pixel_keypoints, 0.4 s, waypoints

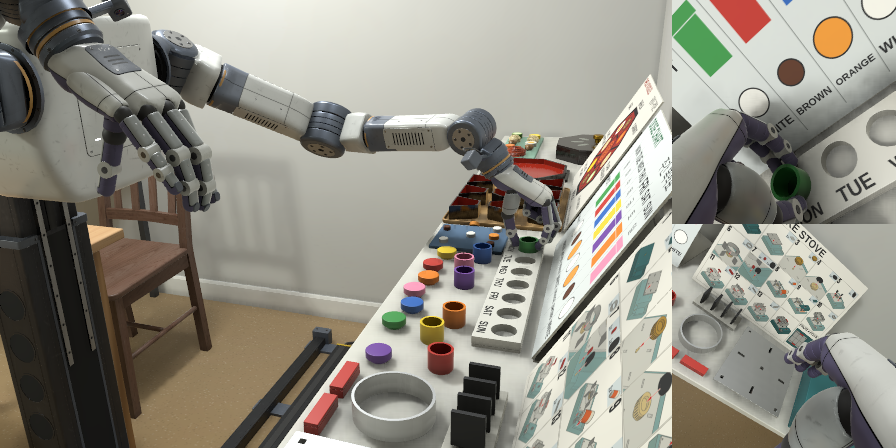R -172 -34 599, 5 94 33, 92 8 -38, 96, tips 15 -12 123, 21 106 124, 4 106 125, -13 107 122, -28 104 102. L 349 30 1142, 7 94 33, -92 -6 39, 26, tips 15 -27 124, 24 -67 125, 6 -69 125, -10 -43 56, -22 -42 51. Base. Camera 459, -5 -94 -33

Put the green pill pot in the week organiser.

R300251500 L694432499681524498699527503t502483496i499508498m500509497r500500500l500500500 B500500500
